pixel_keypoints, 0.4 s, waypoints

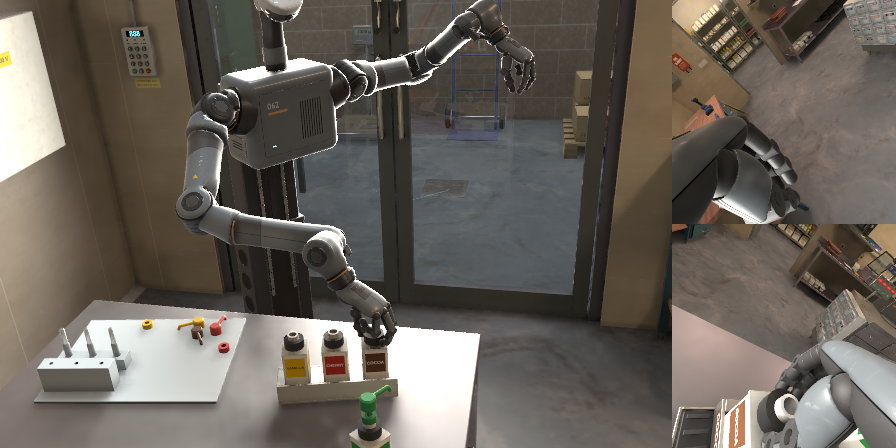R 83 242 1524, 7 89 44, 86 17 -48, 41, tips 16 18 124, 26 75 125, 6 74 125, -13 40 67. L 500 -377 1919, 7 90 44, -87 -16 46, 5, tips 17 -36 124, 24 -57 125, 6 -57 125, -13 -40 67. Base. Camera 1906, -7 -90 -43

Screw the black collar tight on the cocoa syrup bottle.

R534594500530655505543672496t501507499i500494499m500496499r500500499 L680230500673295501685296499t500500500i500500500m500500500r500500500 B500500500
